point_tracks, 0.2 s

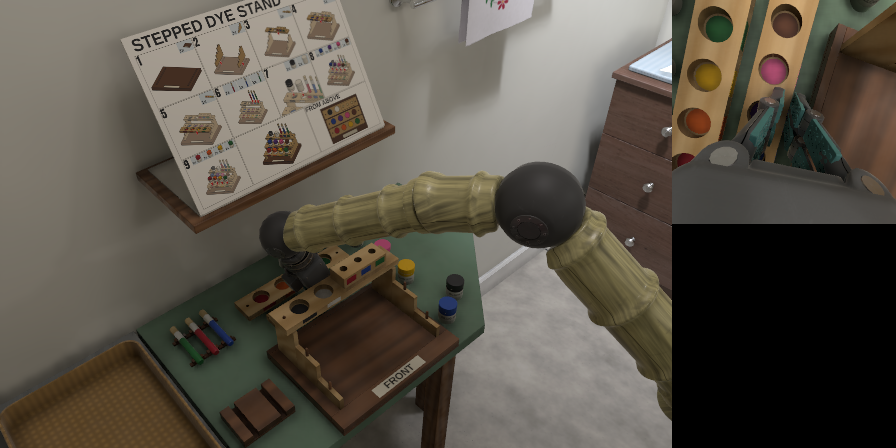R -24 148 1316, 32 56 77, 65 46 -61, 12. Base. Camera 976, -4 -77 -63
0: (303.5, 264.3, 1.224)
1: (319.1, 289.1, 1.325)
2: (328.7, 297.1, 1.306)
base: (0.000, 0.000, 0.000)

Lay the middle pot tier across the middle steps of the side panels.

0: (302.5, 258.5, 1.215)
1: (320.1, 285.4, 1.313)
2: (326.1, 290.4, 1.301)
base: (0.000, 0.000, -0.001)
